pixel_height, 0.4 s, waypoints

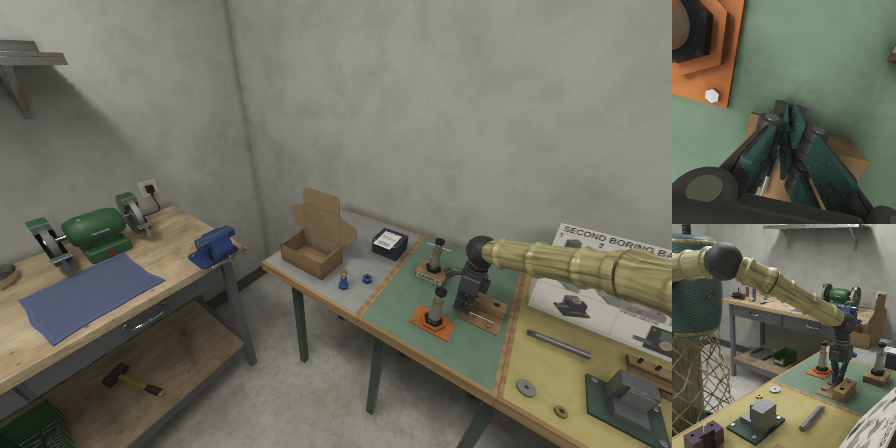R 425 698 619, 0 100 0, 60 0 80, 5. Camera 724, 0 52 85, 100 0 0

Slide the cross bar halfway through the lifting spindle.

R465271169499502500495
